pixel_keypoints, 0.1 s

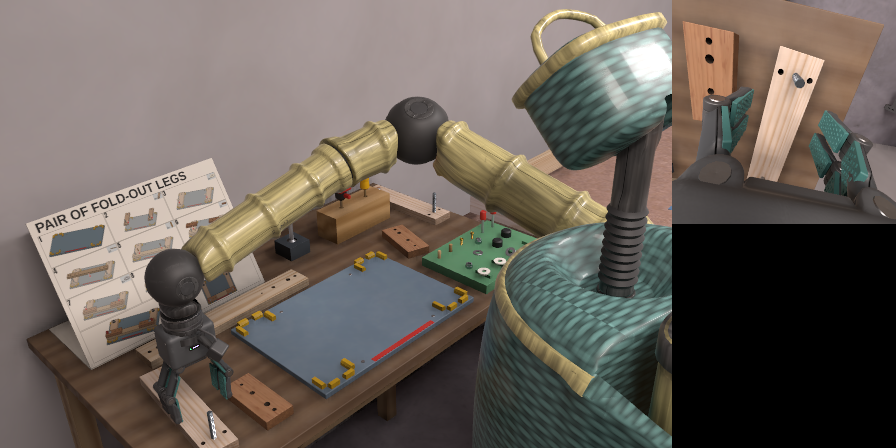R -228 284 1197, 6 88 47, -79 32 -51, 78. Camera 862, -5 -89 -46

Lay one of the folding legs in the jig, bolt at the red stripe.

R351678504
